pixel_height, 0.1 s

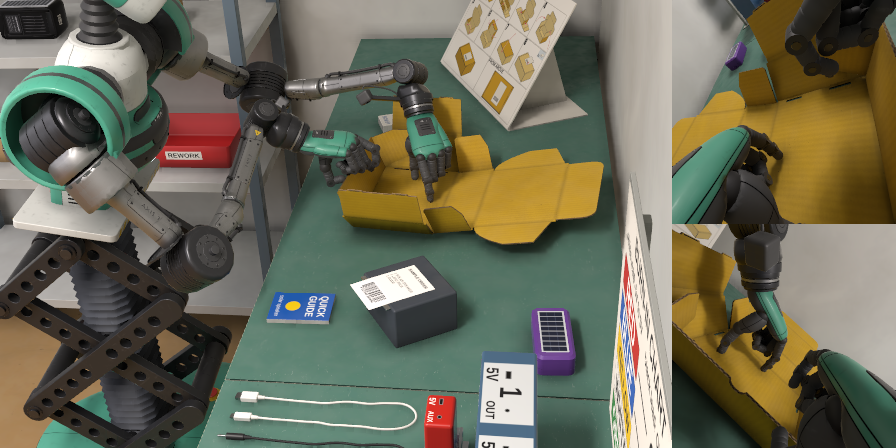R -31 913 1633, 37 93 -3, 93 -37 -6, 28, tips 15 18 106, 16 79 107, 6 44 74, -10 40 66, -22 39 59. L 94 966 1684, -1 100 -1, -24 0 97, 53, tips 15 0 124, 14 -93 125, 6 -43 73, -10 -41 64, -21 -39 58. Base. Camera 982, -4 53 85, 100 8 0

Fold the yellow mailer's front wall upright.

R360176074500500499507t499492511i499507511m500500500r500500500l500500500 L421190002500500501500t499500500i500500500m500500500r500500500l500500500 B500500500
